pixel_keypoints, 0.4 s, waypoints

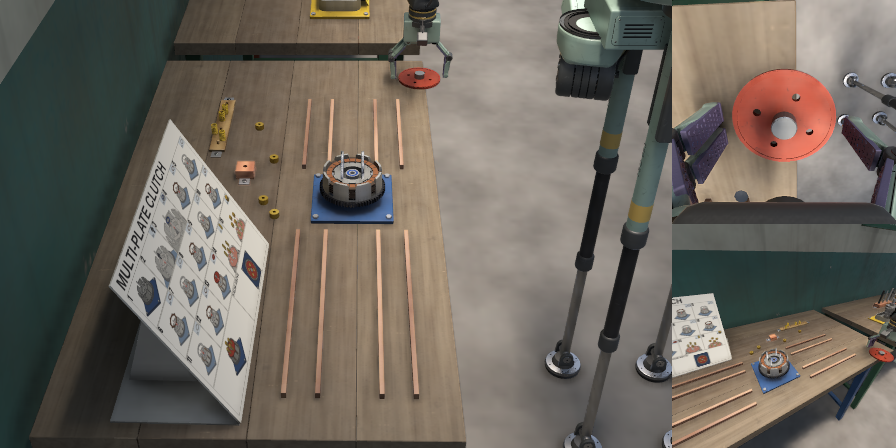R 200 -360 2198, 1 80 60, 100 3 -6, 111. Base. Camera 1052, -1 -80 -60

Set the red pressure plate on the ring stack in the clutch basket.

R584210501555277501609279502 B500500500
